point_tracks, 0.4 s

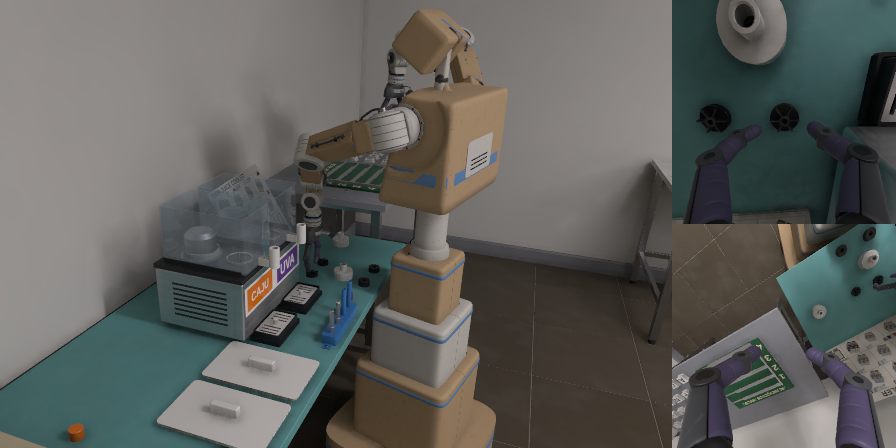R 204 -382 2040, -9 90 43, -79 20 -59, 52, tips 0 -35 146, 0 34 146. L -83 137 1877, -2 93 37, -32 34 -88, 52, tips 0 35 146, 0 -34 146. Base. Camera 868, 3 -93 -37
0: (393.6, 89.2, 1.988)
1: (396.2, 120.4, 2.061)
2: (382.4, 122.2, 2.019)
3: (0.000, -0.035, 0.146)
4: (0.000, 0.034, 0.146)
10: (311.4, 230.5, 1.833)
11: (307.3, 266.9, 1.845)
12: (314.8, 258.4, 1.909)
13: (0.000, 0.035, 0.146)
14: (0.000, -0.034, 0.146)
base: (0.000, 0.000, 0.000)

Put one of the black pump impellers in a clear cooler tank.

10: (311.3, 238.5, 1.844)
11: (307.1, 274.6, 1.857)
12: (314.4, 265.8, 1.921)
13: (0.000, 0.034, 0.146)
14: (0.000, -0.034, 0.147)
